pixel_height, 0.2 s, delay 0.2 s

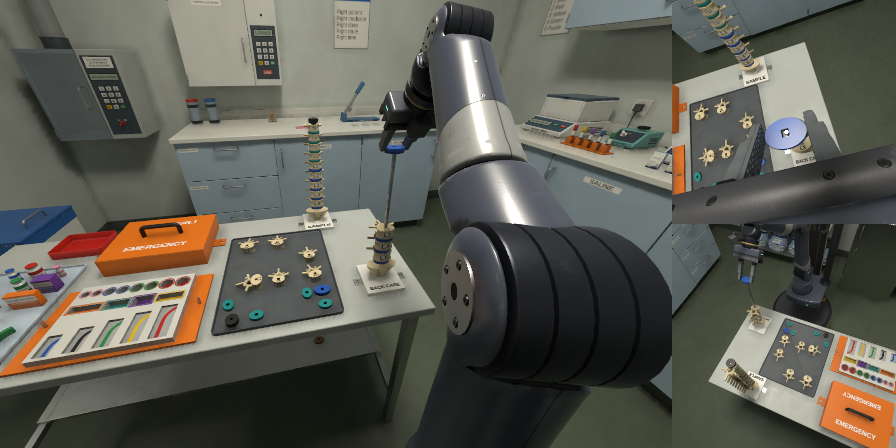R 127 145 555, -14 77 62, 98 0 22, 44. Base. Head -12 32. Camera 540, 0 53 85, 100 0 0

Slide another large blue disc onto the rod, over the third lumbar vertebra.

R394148384500500500490
